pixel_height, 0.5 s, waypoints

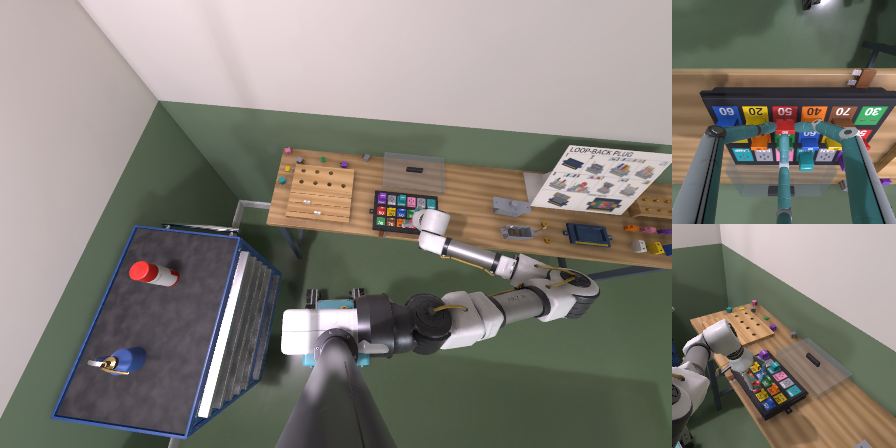R 340 1034 422, 5 92 40, -81 -20 56, 19, tips 0 -19 198, 18 13 199, -5 3 194. Base. Camera 1095, 0 93 36, 100 0 0

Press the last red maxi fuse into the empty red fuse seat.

R412219061500500500504t500497500i502501500m498501500 B500500500
